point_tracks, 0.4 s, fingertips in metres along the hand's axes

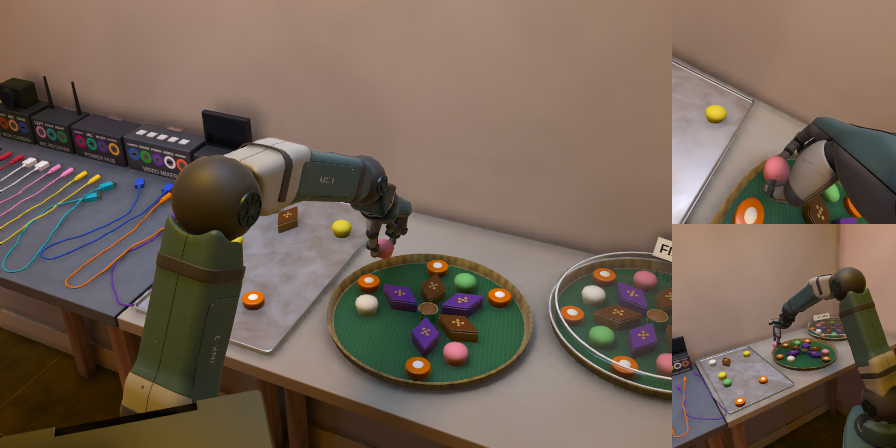R 87 37 1375, -9 77 63, 68 -42 60, 19, tips 16 23 124, 16 70 125, 7 43 68. Base. Camera 849, -3 -84 -54
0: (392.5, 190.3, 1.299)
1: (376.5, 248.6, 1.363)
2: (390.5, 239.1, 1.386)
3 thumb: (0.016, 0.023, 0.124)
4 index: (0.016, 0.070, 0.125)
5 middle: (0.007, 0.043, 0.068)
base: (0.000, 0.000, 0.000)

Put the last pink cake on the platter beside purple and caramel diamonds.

0: (414.6, 204.7, 1.288)
1: (400.1, 260.7, 1.357)
2: (409.4, 255.0, 1.371)
3 thumb: (0.016, 0.026, 0.123)
4 index: (0.015, 0.068, 0.125)
